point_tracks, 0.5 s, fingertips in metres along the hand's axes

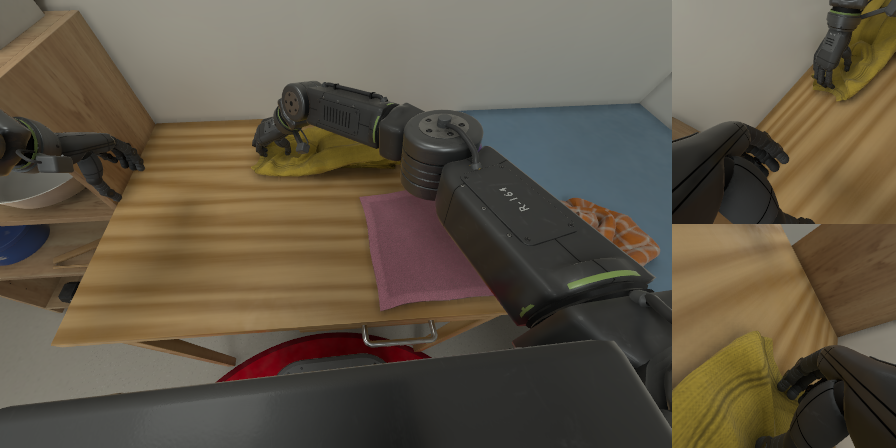R -157 -187 677, 0 24 97, -100 0 1, 45, tips 12 10 104, 18 68 106, 4 68 105, -10 69 102, -23 70 92. L -359 -75 445, 1 54 84, -10 84 -53, 55, tips 13 -6 104, 18 -73 105, 3 -74 105, -10 -74 102, -23 -75 92. Base. Head -6 57. Camera 1265, 0 -54 -84
0: (262.1, 123.1, 0.560)
1: (287.4, 151.3, 0.677)
2: (262.3, 151.3, 0.677)
3 thumb: (0.012, 0.010, 0.104)
4 index: (0.018, 0.068, 0.106)
5 middle: (0.004, 0.068, 0.105)
6 ring: (-0.010, 0.069, 0.102)
7 little: (-0.023, 0.070, 0.092)
10: (62.7, 117.2, 0.344)
11: (112.9, 196.1, 0.425)
12: (136.3, 163.2, 0.465)
13 thumb: (0.013, -0.006, 0.104)
14 index: (0.018, -0.073, 0.105)
15 middle: (0.003, -0.074, 0.105)
16 ring: (-0.010, -0.074, 0.102)
17 little: (-0.023, -0.075, 0.092)
base: (0.000, 0.000, 0.000)
head: (-0.100, 1.000)

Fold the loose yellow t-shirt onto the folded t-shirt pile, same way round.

0: (264.7, 124.0, 0.563)
1: (286.2, 152.0, 0.680)
2: (267.4, 151.9, 0.680)
3 thumb: (0.013, 0.017, 0.104)
4 index: (0.018, 0.058, 0.105)
5 middle: (0.004, 0.059, 0.105)
6 ring: (-0.010, 0.059, 0.102)
7 little: (-0.023, 0.060, 0.092)
10: (63.0, 117.1, 0.344)
11: (113.0, 196.1, 0.425)
12: (136.5, 163.0, 0.466)
13 thumb: (0.012, -0.006, 0.104)
head: (-0.100, 0.998)
